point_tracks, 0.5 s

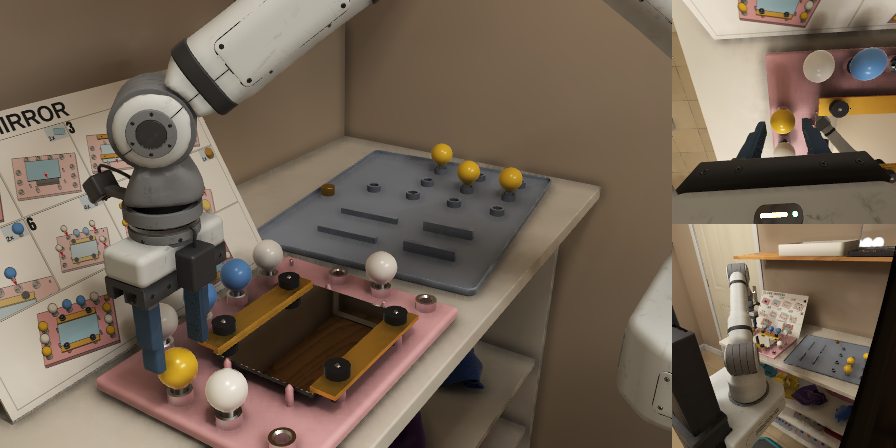R -155 116 690, -1 91 42, 51 -35 79, 51. Base. Camera 475, 0 -91 -41
0: (164.3, 230.9, 0.640)
1: (149.7, 360.8, 0.662)
2: (199.4, 325.4, 0.718)
base: (0.000, 0.000, 0.000)

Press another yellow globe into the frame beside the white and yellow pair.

0: (230.7, 173.7, 0.700)
1: (214.3, 295.4, 0.720)
2: (257.4, 266.1, 0.779)
